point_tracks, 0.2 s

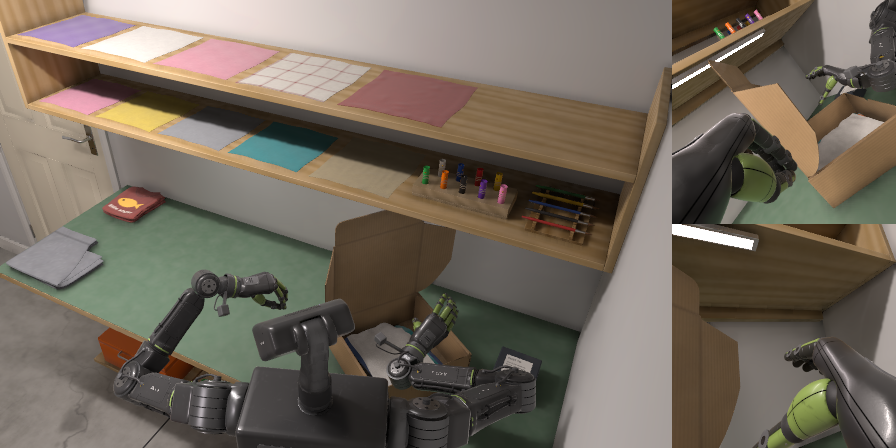R 271 244 1633, 22 -38 90, 66 -62 -42, 96, tips 17 -13 123, 21 106 124, 4 106 126, -12 107 121, -28 104 102. L -153 225 1583, 48 62 62, -82 56 8, 0, tips 14 -42 123, 21 -51 125, 4 -51 125, -13 -51 122, -28 -53 110. Base. Camera 1384, 0 -82 -58
0: (426.8, 331.7, 1.525)
1: (415.2, 319.7, 1.658)
2: (444.9, 297.1, 1.609)
3: (0.017, -0.013, 0.123)
4: (0.021, 0.106, 0.124)
5: (0.004, 0.106, 0.126)
6: (-0.012, 0.107, 0.121)
7: (-0.028, 0.104, 0.102)
10: (255.1, 280.1, 1.509)
11: (276.9, 306.3, 1.584)
12: (282.7, 302.3, 1.582)
13: (0.014, -0.042, 0.123)
14: (0.021, -0.051, 0.125)
15: (0.004, -0.051, 0.125)
16: (-0.013, -0.051, 0.122)
17: (-0.028, -0.053, 0.110)
base: (0.000, 0.000, 0.000)

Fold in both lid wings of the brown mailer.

0: (428.1, 329.5, 1.531)
1: (415.6, 317.8, 1.663)
2: (445.8, 295.4, 1.616)
3: (0.015, -0.013, 0.124)
5: (0.004, 0.107, 0.126)
6: (-0.012, 0.107, 0.122)
10: (255.9, 279.8, 1.511)
11: (278.0, 305.9, 1.585)
12: (283.8, 301.9, 1.583)
13: (0.014, -0.045, 0.123)
14: (0.021, -0.049, 0.124)
16: (-0.013, -0.052, 0.122)
17: (-0.028, -0.054, 0.110)
